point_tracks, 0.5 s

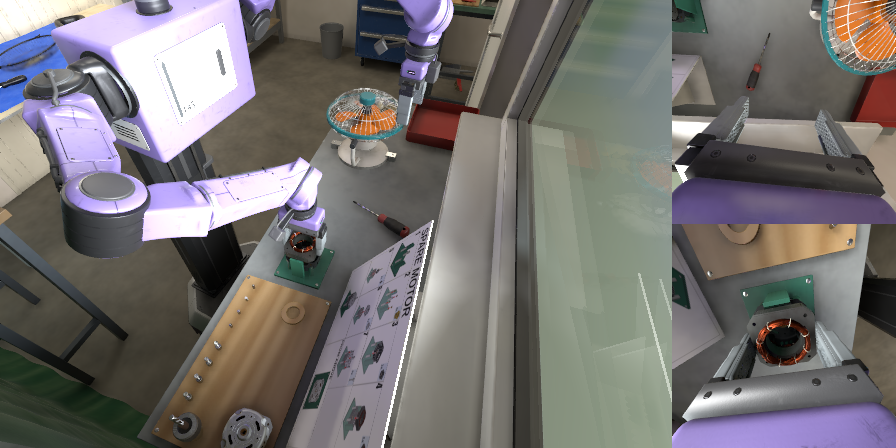R -81 47 843, -4 64 77, -94 -28 18, 80. L 179 -280 825, -1 65 76, 46 -67 58, 94. Base. Camera 755, 1 -65 -76
0: (300.4, 209.7, 0.750)
1: (321.2, 248.1, 0.833)
2: (283.7, 236.3, 0.852)
10: (418.7, 56.4, 0.734)
11: (416.6, 96.3, 0.858)
12: (400.8, 118.8, 0.793)
base: (0.000, 0.000, 0.000)

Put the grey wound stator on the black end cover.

0: (304.6, 213.0, 0.755)
1: (320.5, 250.0, 0.842)
2: (287.0, 238.3, 0.855)
10: (418.5, 56.2, 0.734)
11: (416.5, 96.1, 0.859)
12: (400.7, 118.6, 0.793)
